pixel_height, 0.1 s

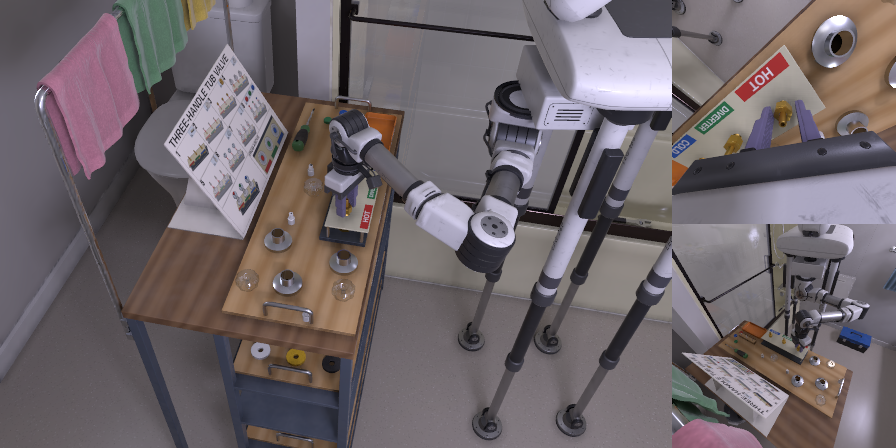R 40 1003 1023, 0 100 0, -59 0 -81, 31. Camera 1096, 1 72 69, 100 -2 0

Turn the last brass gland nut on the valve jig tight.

R345205093500498500501
